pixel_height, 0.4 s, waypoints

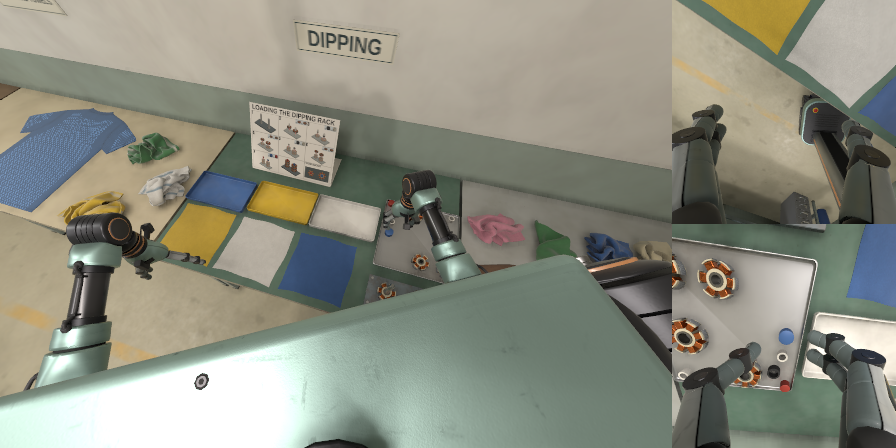R 228 724 393, -1 100 -1, -99 0 11, 51, tips 0 -34 146, 12 34 147, -12 33 147. L -477 641 208, 0 100 0, 97 0 23, 126, tips 0 75 145, 12 -74 147, -12 -74 147. Base. Camera 873, 0 88 48, 100 0 0

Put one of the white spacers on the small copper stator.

R395215102501514500489t500508499i500493500m500493500 L173266233 B500500500
